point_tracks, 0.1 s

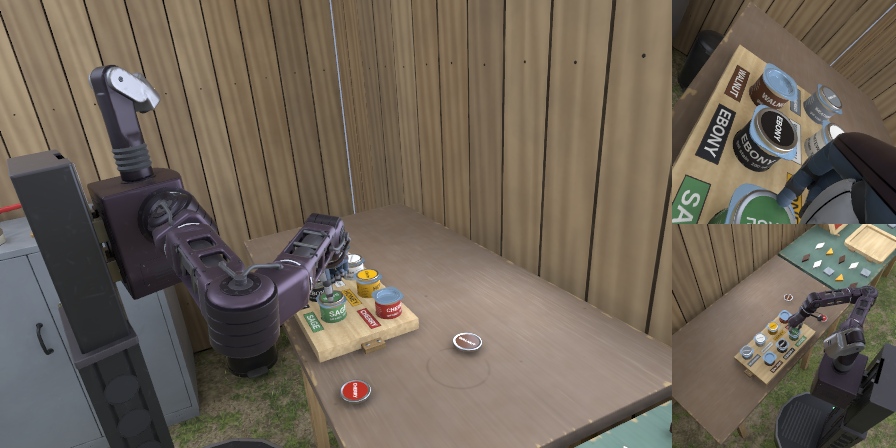R -12 144 937, 13 92 36, -1 -36 93, 20, tips 12 16 104, 12 61 105, 5 37 62, -8 34 55, -18 33 50. Base. Camera 1374, -12 -92 -36
0: (321.3, 239.3, 0.893)
1: (329.1, 295.6, 0.918)
2: (329.2, 286.1, 0.955)
3: (0.012, 0.016, 0.104)
4: (0.012, 0.061, 0.105)
5: (0.005, 0.037, 0.062)
6: (-0.008, 0.034, 0.055)
7: (-0.018, 0.033, 0.050)
base: (0.000, 0.000, 0.000)

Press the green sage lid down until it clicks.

0: (321.8, 240.4, 0.893)
1: (329.2, 297.0, 0.917)
2: (329.3, 287.2, 0.955)
3: (0.012, 0.014, 0.105)
4: (0.013, 0.066, 0.106)
6: (-0.009, 0.034, 0.055)
